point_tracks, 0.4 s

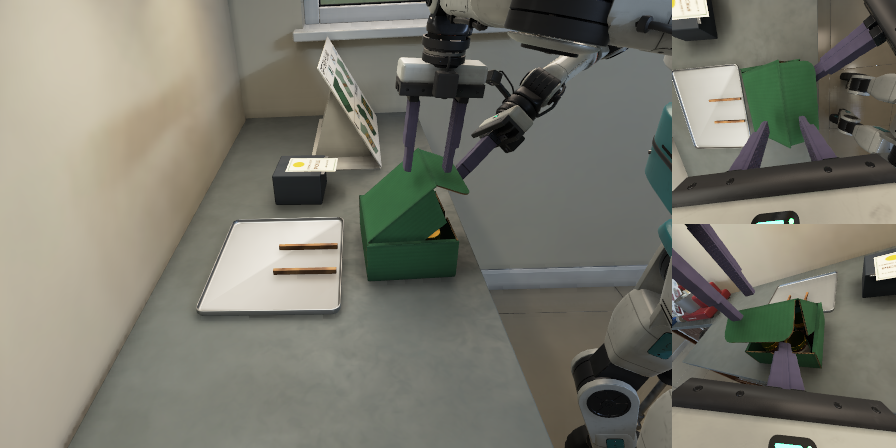R 220 -82 912, -69 71 -10, -15 0 99, 0. L 154 -102 807, -4 86 51, 100 2 5, 56. Base. Camera 523, -5 -86 -51
0: (492.5, 136.0, 0.925)
1: (453.0, 179.5, 0.902)
2: (449.0, 180.4, 0.922)
10: (437.3, 90.8, 0.746)
11: (448.9, 162.7, 0.809)
12: (404.2, 161.6, 0.805)
base: (0.000, 0.000, 0.000)

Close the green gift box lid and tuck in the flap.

0: (484.6, 127.5, 0.905)
1: (444.1, 171.7, 0.883)
2: (440.1, 172.9, 0.903)
10: (437.9, 81.8, 0.739)
11: (449.6, 155.0, 0.802)
12: (404.5, 153.9, 0.798)
